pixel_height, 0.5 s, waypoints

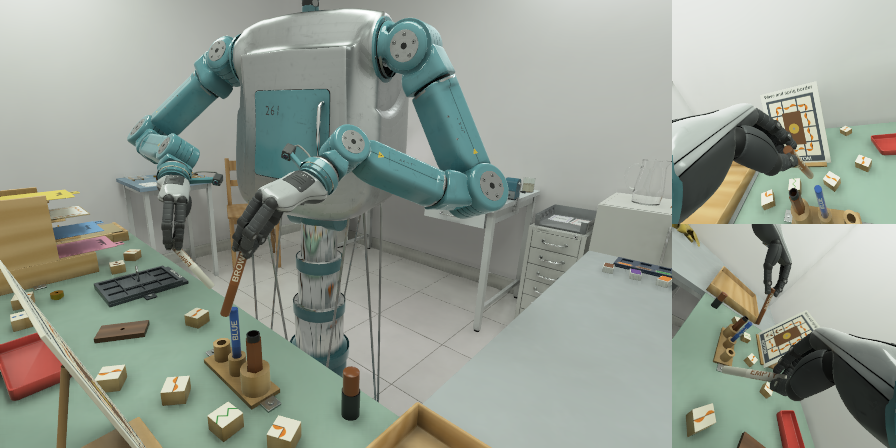R -298 237 668, 0 93 -36, 27 -35 -90, 8, tips 15 36 124, 22 57 125, 5 59 125. L -126 188 518, -53 84 -13, 24 29 93, 5, tips 15 -36 125, 25 -56 126, 6 -56 125. Base. Camera 417, 0 28 96, 100 -1 0

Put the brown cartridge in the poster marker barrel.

R175242179500500500492t502511497i499491496m499497498 L274249225497500503495t502488496i498508497m500504498 B500500500
